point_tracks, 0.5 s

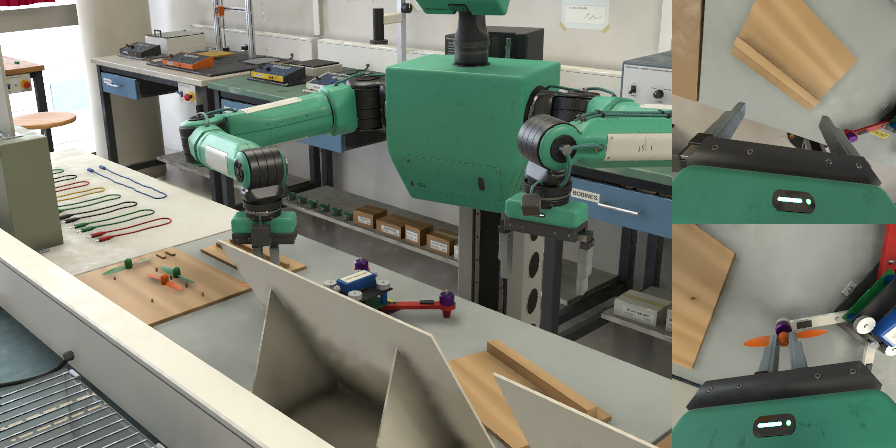R -125 98 1541, 4 94 33, 100 0 -10, 15. L 312 80 1270, 4 94 33, -79 -17 58, 110. Base. Camera 680, -4 -94 -33
0: (262.7, 214.3, 1.502)
1: (257.6, 276.3, 1.543)
2: (276.4, 276.3, 1.540)
10: (545.6, 200.3, 1.230)
11: (503.0, 267.4, 1.308)
12: (583.8, 285.4, 1.232)
base: (0.000, 0.000, 0.000)

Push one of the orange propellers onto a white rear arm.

0: (263.2, 219.3, 1.505)
1: (262.0, 281.0, 1.546)
2: (272.9, 281.0, 1.544)
10: (545.6, 200.4, 1.230)
11: (503.0, 267.5, 1.308)
12: (583.9, 285.4, 1.232)
